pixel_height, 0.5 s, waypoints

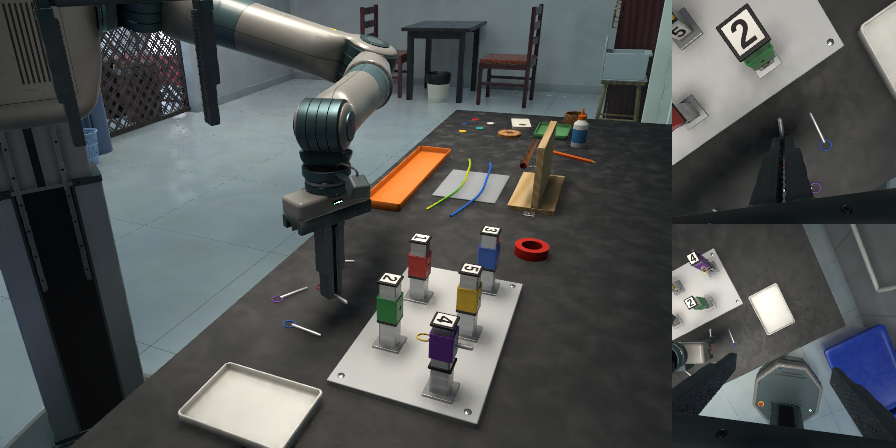R -204 141 583, 0 100 0, -87 0 -49, 128. L -22 450 750, 0 100 0, -78 0 -62, 4. Camera 505, -1 41 91, 100 3 0

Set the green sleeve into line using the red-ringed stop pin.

R147121364 L341289081500450499496
